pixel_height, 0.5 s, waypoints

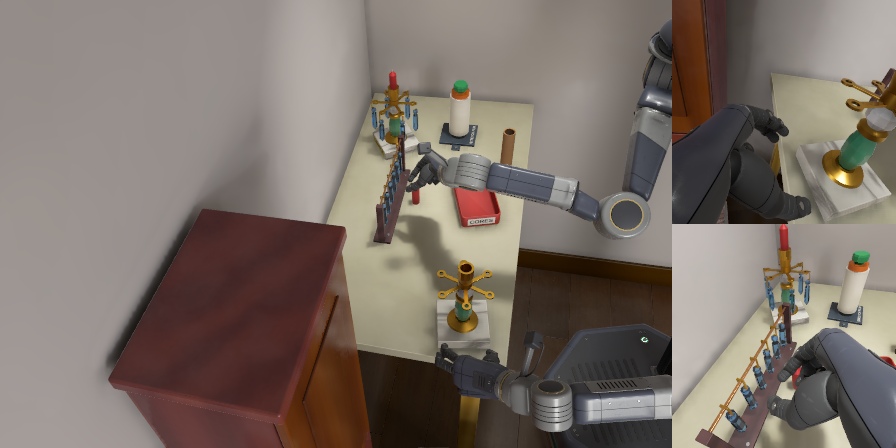R 67 1069 1109, -62 77 13, 21 0 98, 9, tips 15 30 124, 15 63 125, 6 44 74, -10 40 66, -21 39 60. L 143 1143 681, 0 64 77, 99 9 -7, 76, tips 15 -1 125, 24 -92 126, 6 -92 125, -10 -40 66, -21 -39 60. Base. Camera 1215, -8 73 68, 99 11 0

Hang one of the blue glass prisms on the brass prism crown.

R398180114503523507501t500500500i500501500m500500500r500500500l501500500 L466352072500500500501t500500500i500501500m500500500r500500500l500500500 B500500500
